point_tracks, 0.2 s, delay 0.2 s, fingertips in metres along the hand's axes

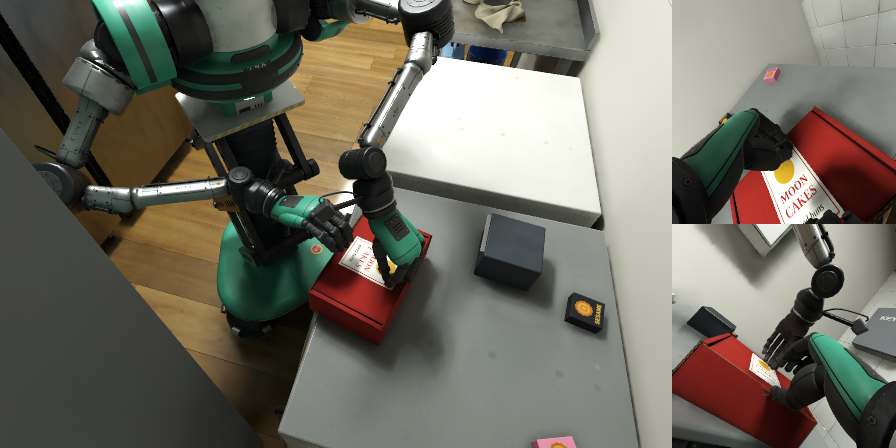R 8 32 753, 64 73 25, 59 -26 -76, 30, tips 15 21 124, 21 67 126, 4 67 125, -12 67 122, -27 69 109. L 96 98 721, -4 67 75, -70 -55 45, 0, tips 15 -44 124, 21 -53 126, 4 -49 124, -13 -51 122, -28 -53 110. Base. Camera 720, 0 -61 -79
0: (297.9, 192.8, 0.723)
1: (331.5, 242.3, 0.773)
2: (347.4, 236.4, 0.734)
3 thumb: (0.015, 0.021, 0.124)
4 index: (0.021, 0.067, 0.126)
5 middle: (0.004, 0.067, 0.125)
6 ring: (-0.012, 0.067, 0.122)
7 little: (-0.027, 0.069, 0.109)
10: (397.7, 234.4, 0.631)
11: (383.0, 273.1, 0.725)
12: (391.2, 279.8, 0.716)
13 thumb: (0.015, -0.044, 0.124)
14 index: (0.021, -0.053, 0.126)
15 middle: (0.004, -0.049, 0.124)
16 ring: (-0.013, -0.051, 0.122)
17 little: (-0.028, -0.053, 0.110)
base: (0.000, 0.000, 0.000)

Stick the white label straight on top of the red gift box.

0: (246.2, 217.6, 0.661)
1: (286.4, 264.2, 0.728)
2: (304.4, 261.1, 0.680)
3 thumb: (0.015, 0.019, 0.124)
4 index: (0.021, 0.075, 0.126)
5 middle: (0.004, 0.075, 0.125)
6 ring: (-0.012, 0.075, 0.122)
7 little: (-0.027, 0.076, 0.109)
10: (380.7, 229.3, 0.644)
11: (368.2, 267.6, 0.739)
12: (376.1, 274.2, 0.730)
13 thumb: (0.016, -0.054, 0.120)
14 index: (0.021, -0.047, 0.123)
15 middle: (0.004, -0.047, 0.124)
